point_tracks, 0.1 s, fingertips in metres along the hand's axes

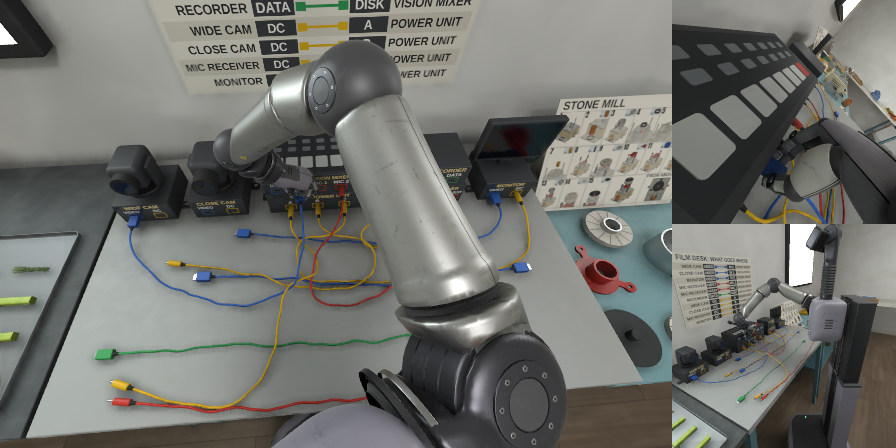R -80 -69 687, -1 44 90, 100 -8 5, 15, tips 11 21 104, 19 48 105, 5 49 106, -8 36 47. Base. Head -34 56. Camera 626, 0 -56 -83
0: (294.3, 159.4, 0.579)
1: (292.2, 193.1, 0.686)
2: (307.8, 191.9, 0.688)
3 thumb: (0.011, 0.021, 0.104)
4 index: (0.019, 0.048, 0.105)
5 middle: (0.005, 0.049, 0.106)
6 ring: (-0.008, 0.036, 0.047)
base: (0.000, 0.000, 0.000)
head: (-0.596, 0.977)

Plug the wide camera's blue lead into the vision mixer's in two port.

0: (293.4, 158.3, 0.580)
1: (294.6, 191.6, 0.687)
2: (303.7, 191.0, 0.688)
3 thumb: (0.016, 0.050, 0.093)
4 index: (0.017, 0.034, 0.100)
5 middle: (0.004, 0.034, 0.098)
